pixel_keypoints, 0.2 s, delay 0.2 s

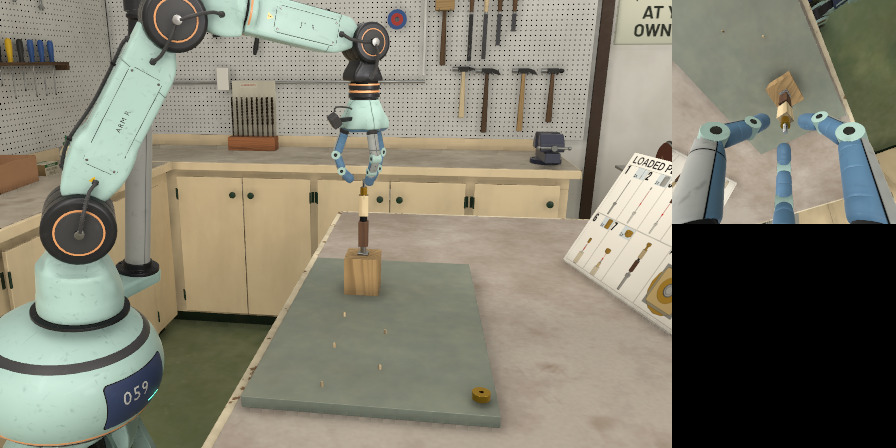R 55 -95 1164, 1 97 26, -35 -24 91, 37, tips 0 -27 146, 23 13 146, -23 13 146. Base. Camera 1397, 0 -96 -27

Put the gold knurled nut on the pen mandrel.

R541340445547441443534433450t500500500i500500500m499501500 B500500500
